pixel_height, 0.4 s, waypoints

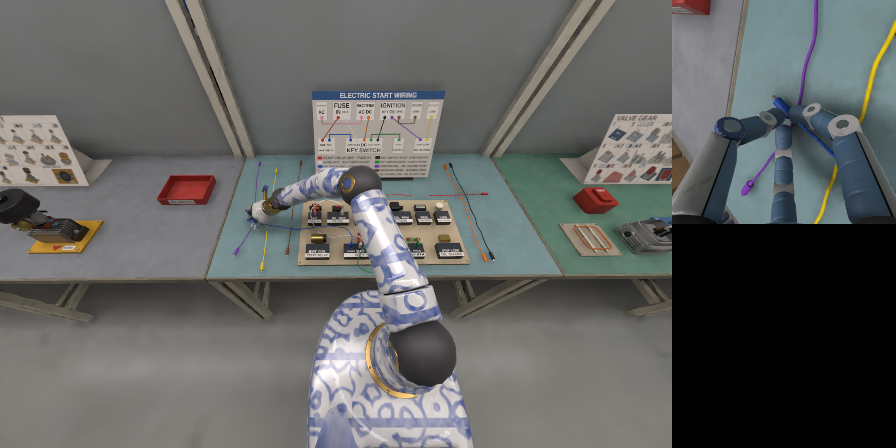R -339 742 545, -65 73 22, 69 68 -23, 8, tips 0 -8 147, 12 7 147, -12 6 146. Base. Head 0 55. Camera 771, 0 82 57, 100 0 0

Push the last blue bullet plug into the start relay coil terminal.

R252220013500503499499t500500500i500500500m500500500 B500500500
